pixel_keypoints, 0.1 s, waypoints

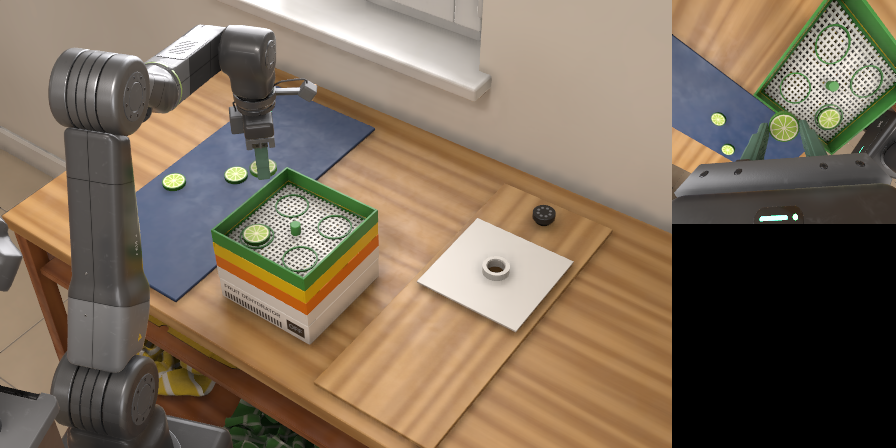R -125 -105 1785, 4 73 68, 13 67 -73, 44. Base. Camera 1352, -4 -73 -68

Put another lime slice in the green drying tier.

R436330495440400494442432495 B500500500
